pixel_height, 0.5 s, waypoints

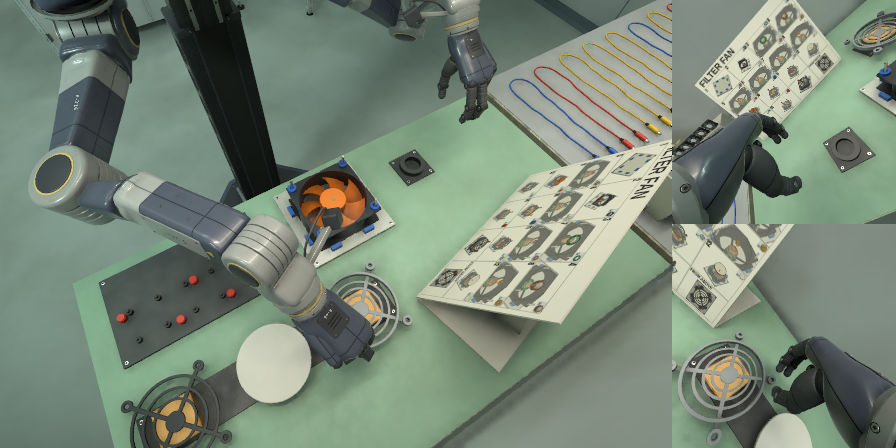R 13 580 108, -1 100 1, 81 1 -59, 22, tips 15 28 124, 24 64 125, 6 66 125, -10 41 65, -21 39 59. L 248 534 568, 0 100 -1, -51 1 86, 62, tips 15 -8 124, 23 -85 125, 6 -85 125, -10 -40 66, -22 -39 60. Base. Camera 680, 0 88 47, 100 0 0

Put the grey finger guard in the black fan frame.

R350352067499497499503t500499501i500501500m500501501r500500501l500500501 L453103146500500500500t500500500i500500500m500500500r500500500l500500499 B500500500
